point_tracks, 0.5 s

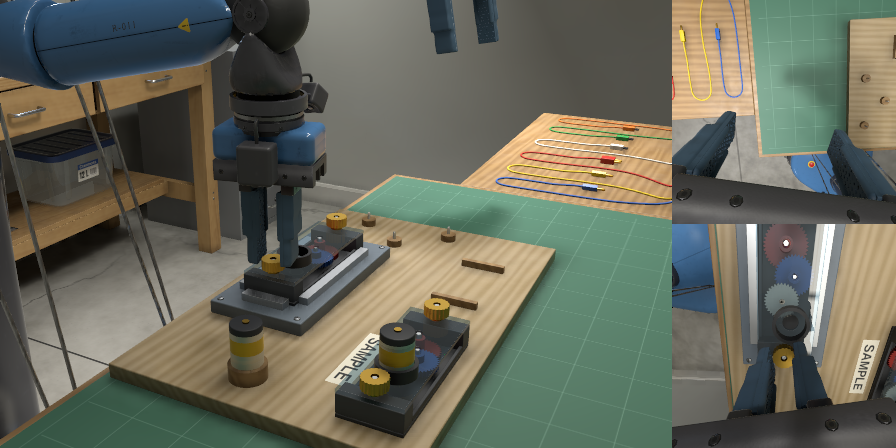R -61 24 727, 0 93 37, 97 9 -22, 21. L 178 -250 1015, 17 95 25, -66 30 -69, 94. Base. Camera 370, 0 -93 -37
0: (268.5, 126.5, 0.683)
1: (251.9, 245.7, 0.732)
2: (292.5, 250.0, 0.722)
10: (454.6, -55.0, 0.986)
11: (443.0, 43.5, 0.976)
12: (488.5, 32.5, 1.055)
base: (0.000, 0.000, 0.000)

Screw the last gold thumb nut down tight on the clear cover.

0: (267.9, 126.9, 0.683)
1: (256.5, 239.0, 0.748)
2: (287.2, 257.8, 0.706)
10: (454.7, -55.0, 0.986)
11: (443.1, 43.5, 0.976)
12: (488.6, 32.6, 1.055)
